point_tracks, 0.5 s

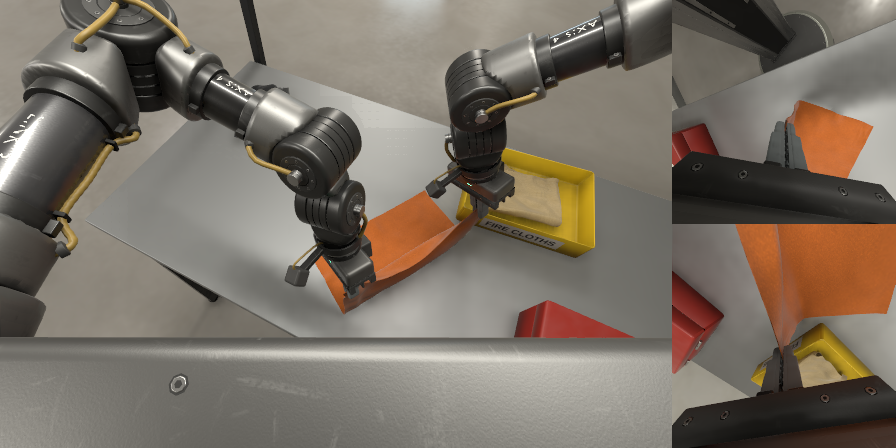R 299 -28 632, 38 55 74, -50 -56 66, 2. L 27 117 550, 16 70 70, -49 -56 67, 2. Base. Head 0 61. Camera 674, 0 -48 -87
0: (477.8, 169.8, 0.542)
1: (483.8, 212.1, 0.625)
2: (475.2, 206.5, 0.639)
10: (339.9, 245.0, 0.466)
11: (347.0, 283.8, 0.558)
12: (353.4, 292.3, 0.543)
base: (0.000, 0.000, 0.000)
head: (0.001, 1.065)

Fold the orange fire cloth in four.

0: (468.5, 167.3, 0.571)
1: (476.5, 208.5, 0.651)
2: (468.8, 203.8, 0.665)
10: (337.3, 239.5, 0.492)
11: (345.7, 279.1, 0.581)
12: (351.3, 286.2, 0.567)
